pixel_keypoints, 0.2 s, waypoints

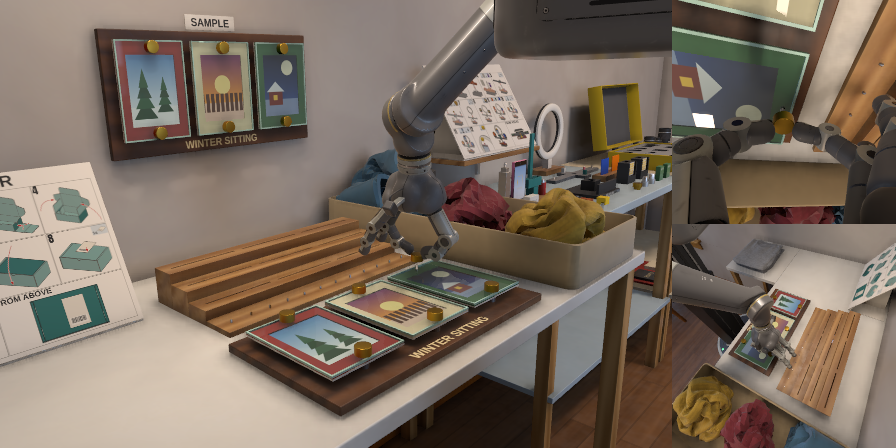R 156 57 1091, 9 89 45, -79 -21 58, 17, tips 0 -22 158, 30 103 172, 0 19 160, -30 103 172. Camera 401, -3 -97 -25

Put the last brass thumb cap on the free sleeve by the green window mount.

R578467503585553507574549499t500503499i500500500m500496498r500500500
